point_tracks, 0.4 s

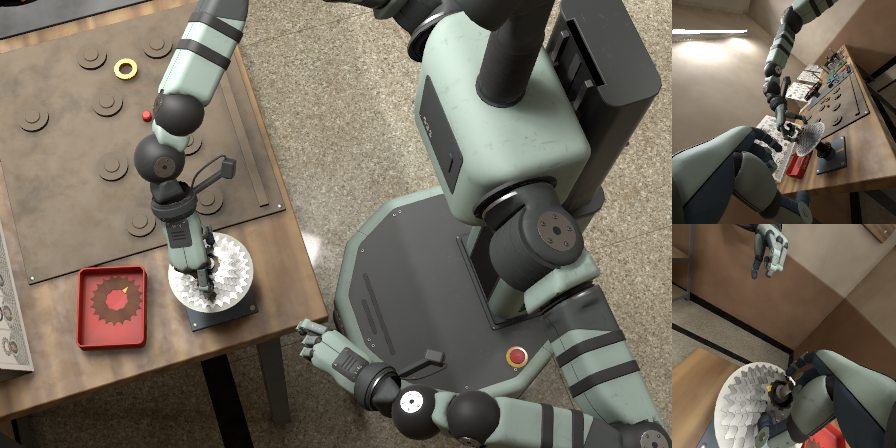R -187 60 1560, 24 35 91, 3 93 -37, 38, tips 13 5 96, 13 74 96, 5 37 55, -8 35 50. L -23 174 1462, -39 5 92, 70 67 26, 38, tips 13 -5 96, 13 -75 97, 5 -36 62, -8 -34 56. Base. Camera 2453, 1 -37 -93
0: (180.4, 235.8, 1.451)
1: (210.3, 244.9, 1.571)
2: (209.7, 281.6, 1.549)
3: (0.013, 0.005, 0.096)
4: (0.013, 0.074, 0.096)
5: (0.005, 0.037, 0.055)
6: (-0.008, 0.035, 0.050)
10: (353.6, 351.9, 1.352)
11: (333.3, 359.9, 1.469)
12: (304.4, 333.4, 1.455)
13: (0.013, -0.005, 0.096)
14: (0.013, -0.075, 0.097)
15: (0.005, -0.036, 0.062)
16: (-0.008, -0.034, 0.056)
base: (0.000, 0.000, 0.000)

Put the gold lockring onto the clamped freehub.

0: (177.4, 226.9, 1.418)
1: (208.2, 236.9, 1.537)
2: (207.6, 274.4, 1.516)
3: (0.013, 0.004, 0.095)
5: (0.005, 0.037, 0.061)
6: (-0.008, 0.034, 0.054)
10: (353.7, 351.8, 1.352)
11: (333.3, 359.8, 1.469)
12: (304.5, 333.3, 1.455)
13: (0.013, -0.005, 0.095)
